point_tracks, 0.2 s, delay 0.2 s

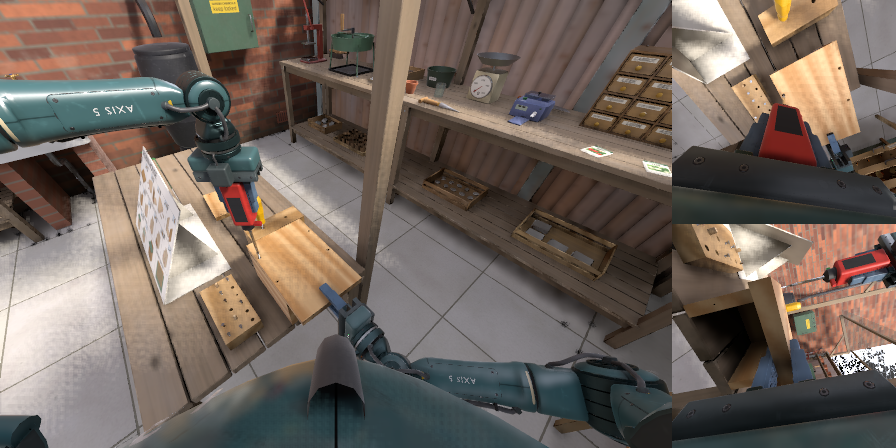R -24 159 560, -63 -54 56, 0 -72 -69, 18. L -197 -39 505, 1 72 69, 100 0 0, 42. Base. Head 0 44. Camera 633, 0 -72 -69
0: (360.6, 332.5, 0.493)
1: (325.0, 295.7, 0.573)
2: (324.5, 287.2, 0.547)
10: (221.9, 151.1, 0.423)
11: (255.5, 204.4, 0.505)
12: (226.0, 204.5, 0.506)
base: (0.000, 0.000, 0.000)
head: (0.000, 0.768)

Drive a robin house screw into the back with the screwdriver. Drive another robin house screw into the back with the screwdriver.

0: (360.6, 332.1, 0.493)
1: (324.9, 293.6, 0.568)
2: (324.6, 289.1, 0.554)
10: (220.7, 151.9, 0.422)
11: (252.4, 205.1, 0.504)
12: (227.6, 205.3, 0.505)
